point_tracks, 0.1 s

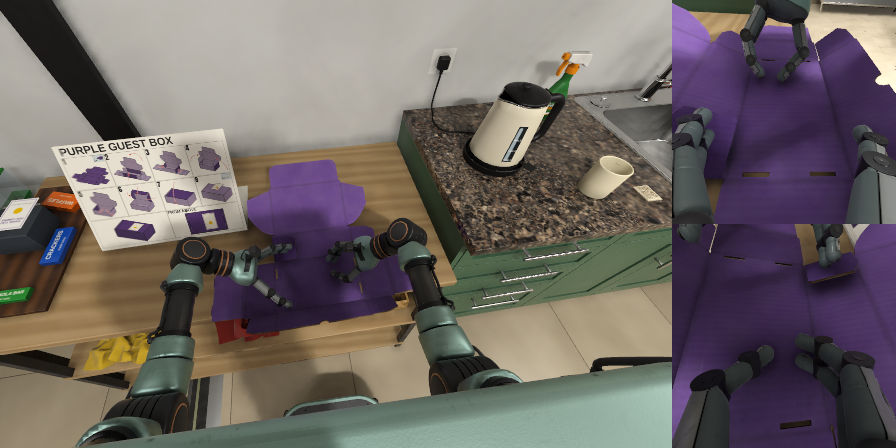R -5 116 794, -72 37 59, -15 -91 40, 22, tips 0 -19 144, 12 20 147, -12 19 147. L -128 132 749, 81 25 52, 12 80 -58, 126, tips 0 81 142, 12 -80 143, -12 -81 142. Base. Head -7 54. Camera 1532, 0 -59 -81
0: (367.1, 251.1, 0.724)
1: (334.4, 272.1, 0.786)
2: (332.2, 257.5, 0.803)
3: (0.000, -0.019, 0.144)
4: (0.012, 0.020, 0.147)
5: (-0.012, 0.019, 0.147)
10: (240.8, 265.5, 0.686)
11: (286.8, 300.4, 0.707)
12: (285.4, 249.6, 0.792)
13: (0.000, 0.081, 0.142)
14: (0.012, -0.080, 0.143)
15: (-0.012, -0.081, 0.142)
base: (0.000, 0.000, 0.000)
head: (-0.121, 0.942)

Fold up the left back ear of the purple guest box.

0: (366.6, 255.5, 0.732)
1: (335.3, 279.7, 0.791)
2: (332.0, 258.3, 0.816)
3: (0.000, -0.039, 0.149)
5: (-0.012, 0.020, 0.146)
10: (222.9, 268.8, 0.668)
11: (271.7, 302.9, 0.691)
12: (269.9, 251.1, 0.776)
13: (0.000, 0.080, 0.143)
14: (0.012, -0.080, 0.144)
15: (-0.012, -0.080, 0.143)
